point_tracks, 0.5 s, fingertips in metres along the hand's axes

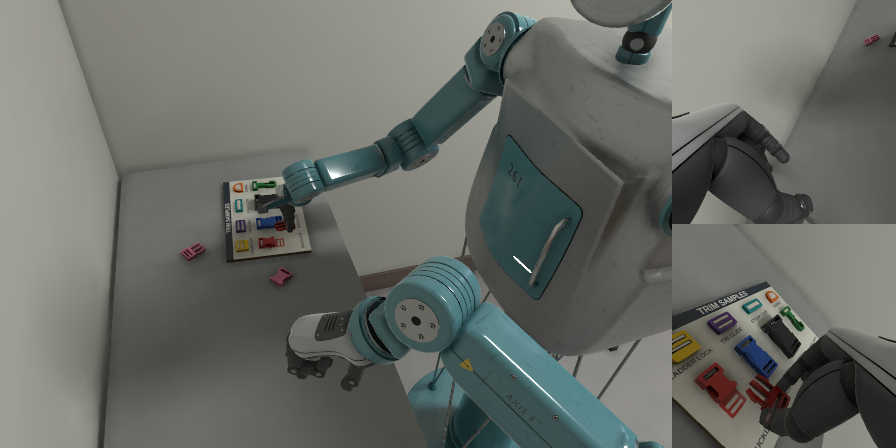R -112 -4 1166, -2 74 67, -29 -65 70, 11, tips 16 29 124, 15 66 125, 7 45 63. L -14 183 601, -2 74 68, 97 19 -18, 25, tips 15 -19 124, 15 -75 126, 7 -43 74. Base. Camera 852, 2 -74 -67
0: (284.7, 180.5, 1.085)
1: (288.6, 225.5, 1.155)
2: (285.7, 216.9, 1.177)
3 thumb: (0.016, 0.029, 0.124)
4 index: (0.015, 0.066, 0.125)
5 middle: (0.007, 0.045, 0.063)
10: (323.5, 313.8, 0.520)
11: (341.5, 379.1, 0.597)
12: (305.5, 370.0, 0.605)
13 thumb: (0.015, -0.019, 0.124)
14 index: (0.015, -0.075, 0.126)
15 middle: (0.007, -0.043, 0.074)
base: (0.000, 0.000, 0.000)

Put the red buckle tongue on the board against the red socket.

0: (285.7, 193.7, 1.103)
1: (288.6, 235.7, 1.176)
2: (287.7, 230.0, 1.191)
3 thumb: (0.016, 0.045, 0.119)
4 index: (0.017, 0.050, 0.121)
10: (323.6, 313.8, 0.520)
11: (341.4, 379.0, 0.598)
12: (305.6, 369.9, 0.606)
14 index: (0.014, -0.075, 0.126)
15 middle: (0.007, -0.044, 0.073)
